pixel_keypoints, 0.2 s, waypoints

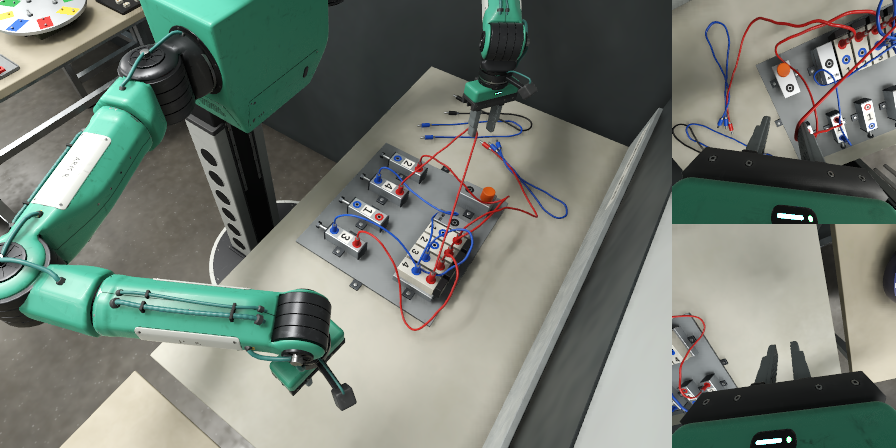R -38 246 734, 2 57 82, -69 60 -39, 20. L 344 -226 1045, 3 68 73, -94 28 -22, 40. Base. Camera 956, -1 -57 -82

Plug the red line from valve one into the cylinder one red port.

R470680500484704500468730500 L657282499636356500655348499 B500500500
